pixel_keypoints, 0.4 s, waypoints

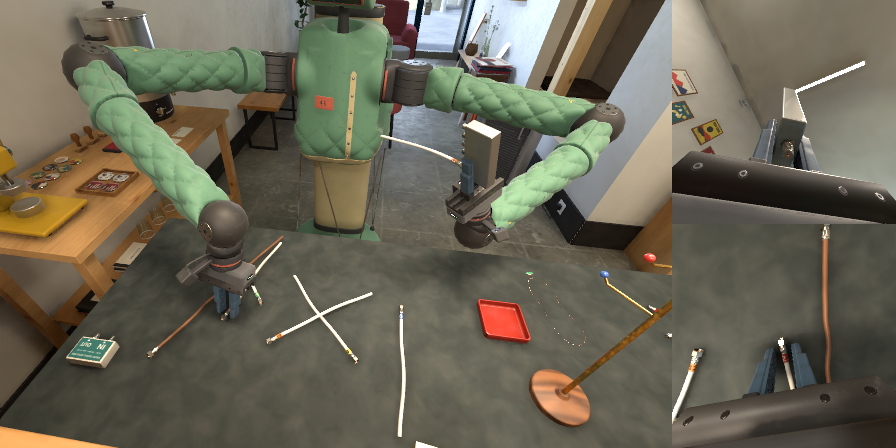R -233 183 685, -12 88 46, -93 -26 26, 22. L 255 -115 584, -31 -62 -72, 81 -57 14, 22. Camera 1407, 3 -76 -65

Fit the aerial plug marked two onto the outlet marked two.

R390557501396627506388623497 L636470499641400497632410502
